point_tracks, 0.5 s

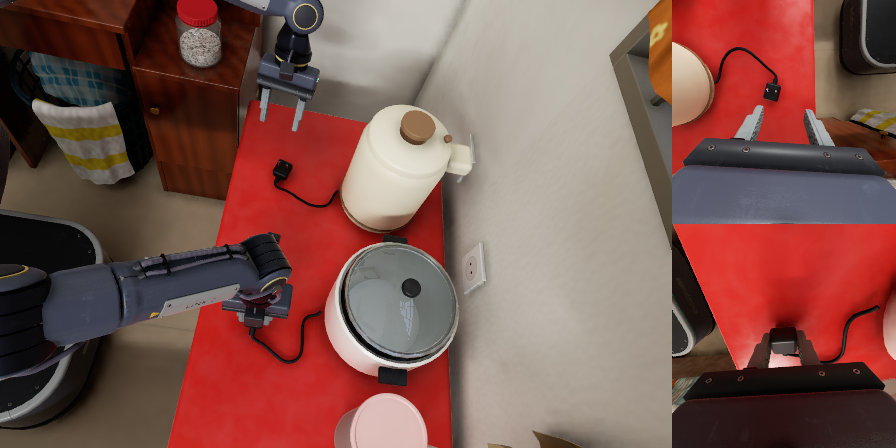R -152 173 819, -20 52 83, 98 17 13, 35. L -117 -218 911, -26 71 65, -96 -29 -6, 58. Camera 850, 20 -46 -87
0: (257.5, 290.7, 0.720)
1: (239.2, 313.4, 0.816)
2: (268.7, 317.5, 0.823)
10: (289.9, 63.7, 0.833)
11: (260.9, 112.7, 0.909)
12: (297.0, 124.0, 0.914)

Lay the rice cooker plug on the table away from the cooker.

0: (258.1, 290.4, 0.720)
1: (230.8, 311.9, 0.814)
2: (277.9, 318.5, 0.826)
10: (289.9, 63.6, 0.833)
11: (260.9, 112.7, 0.909)
12: (297.0, 124.0, 0.914)
